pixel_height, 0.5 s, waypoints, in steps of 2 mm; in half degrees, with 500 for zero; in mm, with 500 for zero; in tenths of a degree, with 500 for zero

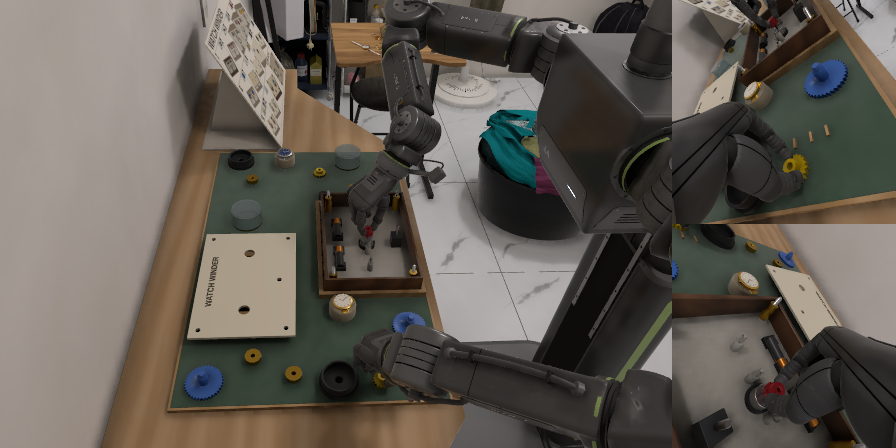R 79 660 729, 0 100 0, -84 0 -55, 4, tips 13 27 104, 13 49 105, 6 38 54, -8 35 49, -18 35 44. L 92 693 438, 0 100 0, 39 0 -92, 6, tips 13 -26 104, 13 -51 105, 6 -37 62, -8 -34 55, -18 -33 50. Base. Camera 1539, 2 67 75, 100 -3 0

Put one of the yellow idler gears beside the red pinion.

R367231434500500500496t501507498i501493498m500500500r500500500l500500500 L383373423500500500494t501493498i501508498m500500497r500500497l500500498 B500500500
